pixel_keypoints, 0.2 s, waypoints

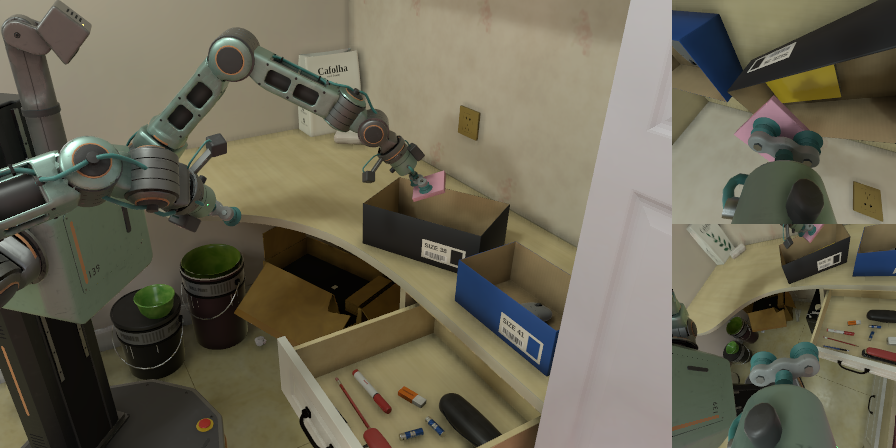R -189 -21 938, 29 22 93, 86 36 -35, 40. L 206 -88 1350, 65 66 38, -22 -32 92, 0. Camera 933, -2 -88 -48

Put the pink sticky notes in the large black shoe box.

R345450500 L564374533591428531593432531
